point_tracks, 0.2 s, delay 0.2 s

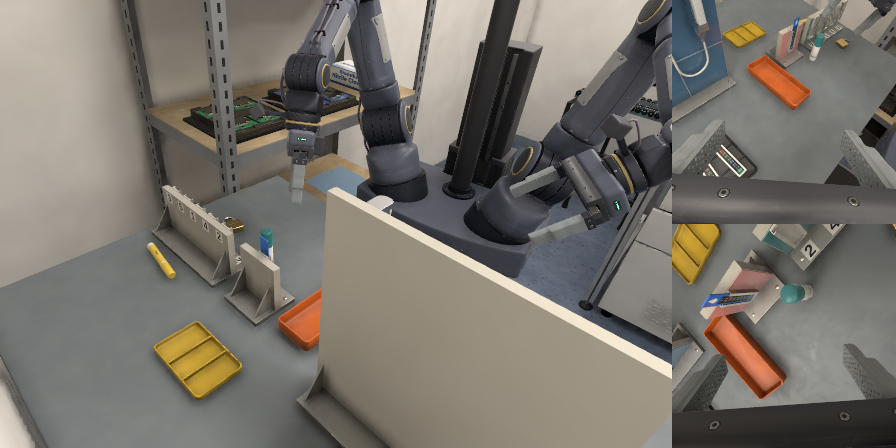R -82 -65 865, -12 96 24, -13 -26 96, 110. L 299 -19 677, -82 40 41, 8 -64 77, 110. Base. Camera 625, 6 -82 -57
0: (300.3, 129.0, 0.836)
1: (295.3, 196.6, 0.803)
2: (293.0, 184.6, 0.928)
10: (610.2, 177.0, 0.628)
11: (516.8, 187.1, 0.727)
12: (538.8, 238.6, 0.627)
base: (0.000, 0.000, 0.000)

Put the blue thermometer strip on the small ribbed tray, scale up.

0: (306.0, 145.3, 0.805)
1: (302.5, 217.4, 0.778)
2: (270.9, 195.2, 0.877)
10: (610.2, 176.8, 0.628)
11: (516.8, 187.0, 0.727)
12: (538.8, 238.4, 0.627)
